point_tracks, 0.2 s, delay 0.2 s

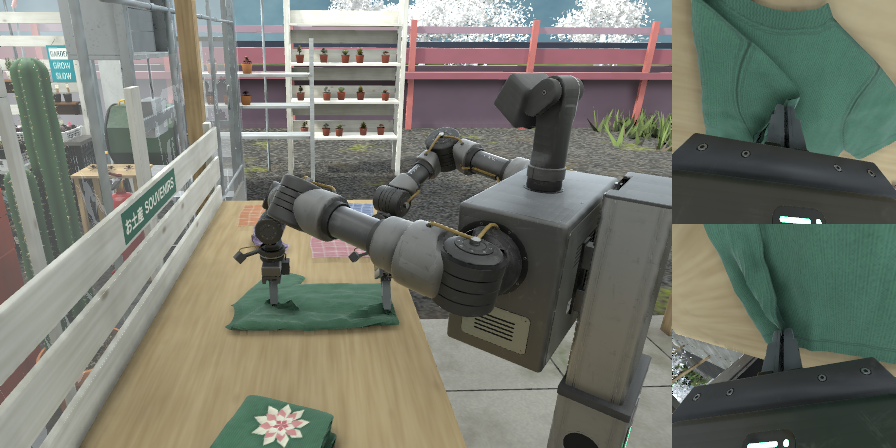R 135 216 1283, 2 98 -19, -4 19 98, 3. L -167 201 1303, 0 93 36, -4 -36 93, 2. Base. Camera 1486, 0 -93 -36
0: (383.9, 259.1, 1.306)
1: (386.2, 303.8, 1.272)
2: (384.9, 304.0, 1.294)
10: (271.3, 257.0, 1.259)
11: (273.5, 295.1, 1.313)
12: (272.9, 299.3, 1.292)
base: (0.000, 0.000, 0.000)

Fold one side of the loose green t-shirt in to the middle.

0: (383.7, 259.2, 1.308)
1: (386.3, 303.7, 1.267)
2: (384.4, 304.1, 1.302)
10: (271.7, 257.0, 1.262)
11: (274.1, 294.0, 1.322)
12: (273.0, 300.5, 1.288)
